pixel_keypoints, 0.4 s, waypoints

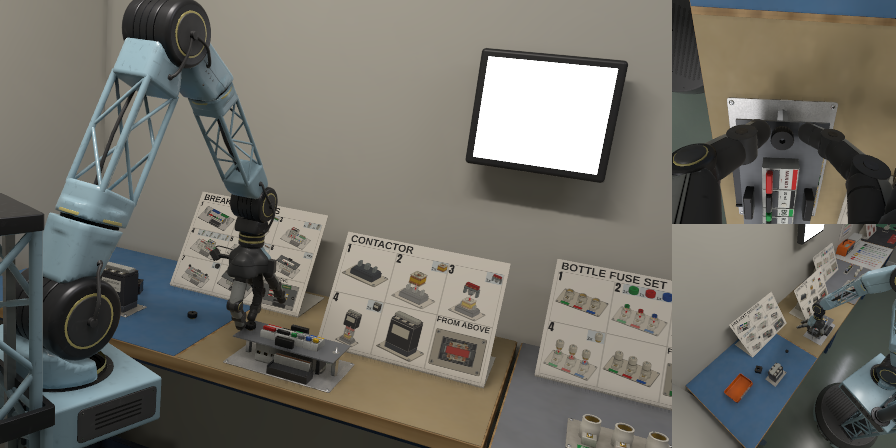R -211 218 1553, -9 97 23, 37 -19 91, 27, tips 0 -26 176, 30 125 157, 0 25 178, -30 125 156. Base. Camera 680, 11 -97 -23

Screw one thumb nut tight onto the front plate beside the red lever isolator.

R418567497414646493416634500t500499500i500499501m500500500 B500500500
